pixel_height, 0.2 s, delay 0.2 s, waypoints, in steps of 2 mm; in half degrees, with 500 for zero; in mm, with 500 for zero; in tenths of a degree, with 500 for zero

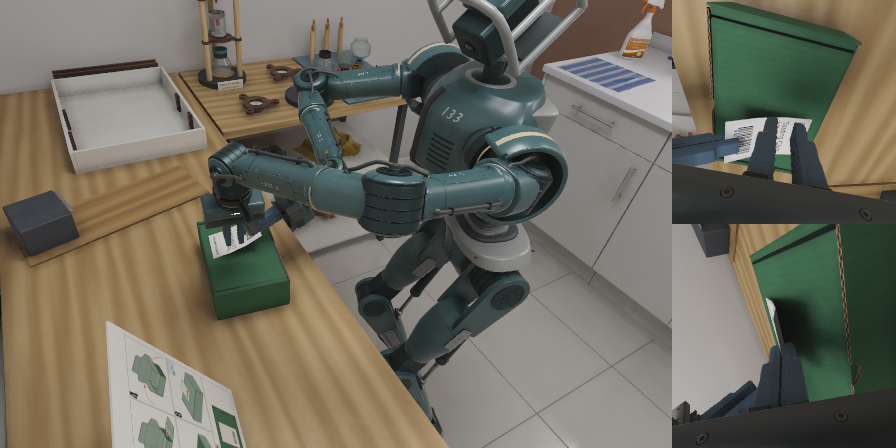R -128 676 798, -81 50 -31, 47 87 17, 0. L -161 642 717, -7 98 20, -94 0 -35, 14. Base. Camera 1614, 5 64 77, 100 -7 0

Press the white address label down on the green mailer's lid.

R258232458500500500500 L222240461500500500500 B500500500
